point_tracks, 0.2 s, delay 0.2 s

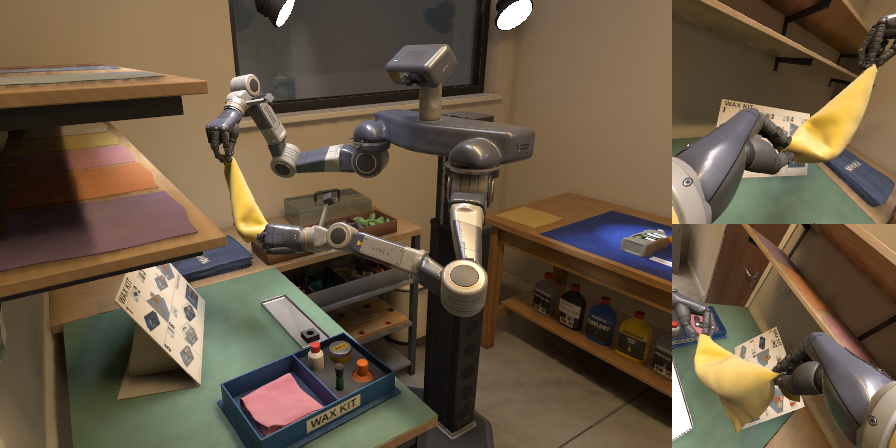R -309 -187 1333, -4 98 17, -38 14 -91, 0, tips 14 39 126, 25 50 126, 2 49 126, -10 43 56, -22 42 51. L -180 39 1246, -49 20 85, 87 18 46, 0, tips 15 -38 125, 24 -49 125, 6 -50 125, -10 -43 56, -22 -42 51. Base. Camera 1576, -3 -94 -35
0: (225.7, 113.2, 1.312)
1: (227.6, 156.6, 1.342)
2: (223.4, 156.8, 1.324)
3: (0.014, 0.039, 0.126)
4: (0.025, 0.050, 0.126)
5: (0.002, 0.049, 0.126)
6: (-0.010, 0.043, 0.056)
7: (-0.022, 0.042, 0.051)
10: (284.9, 229.2, 1.144)
11: (270.4, 238.4, 1.251)
12: (263.3, 237.1, 1.242)
13: (0.015, -0.038, 0.125)
14: (0.024, -0.049, 0.125)
15: (0.006, -0.050, 0.125)
16: (-0.010, -0.043, 0.056)
17: (-0.022, -0.042, 0.051)
base: (0.000, 0.000, 0.000)

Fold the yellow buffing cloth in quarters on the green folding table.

0: (229.6, 124.4, 1.328)
1: (231.7, 167.0, 1.360)
2: (226.9, 167.3, 1.343)
3: (0.018, 0.066, 0.115)
4: (0.020, 0.038, 0.121)
5: (0.005, 0.038, 0.120)
6: (-0.011, 0.043, 0.056)
7: (-0.021, 0.041, 0.051)
10: (289.0, 215.6, 1.139)
11: (271.0, 237.5, 1.230)
12: (264.0, 235.5, 1.221)
13: (0.017, -0.056, 0.118)
14: (0.021, -0.040, 0.121)
15: (0.006, -0.042, 0.121)
17: (-0.021, -0.042, 0.051)
